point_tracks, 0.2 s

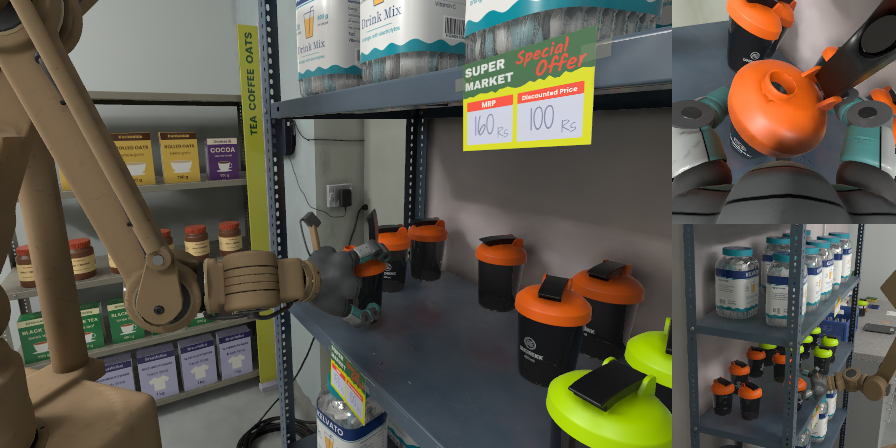R 46 93 666, 71 8 69, 68 15 -72, 88, tips 0 -60 119, 46 27 119, -43 25 119. Camera 330, -1 -97 -23
0: (307.6, 279.8, 0.583)
1: (340.3, 270.9, 0.705)
2: (387.5, 287.3, 0.628)
3: (0.000, -0.060, 0.119)
4: (0.046, 0.027, 0.119)
5: (-0.043, 0.025, 0.119)

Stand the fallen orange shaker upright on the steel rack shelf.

0: (307.7, 281.4, 0.583)
1: (343.1, 274.5, 0.700)
2: (383.8, 288.8, 0.633)
3: (0.000, -0.044, 0.117)
4: (0.040, 0.014, 0.118)
5: (-0.038, 0.013, 0.117)
